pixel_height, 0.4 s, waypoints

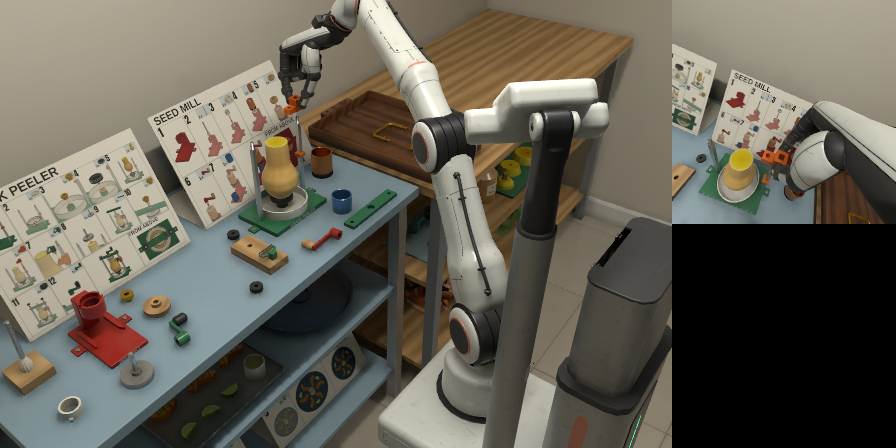R -120 703 1464, -17 97 -20, -75 0 66, 8, tips 21 45 176, 22 85 178, 10 64 89, -14 61 80, -31 60 72. Base. Camera 985, -2 59 80, 100 4 0

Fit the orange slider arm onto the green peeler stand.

R296102268499498500492t502518494i503482494m500499501r500500500l501500500 B500500500
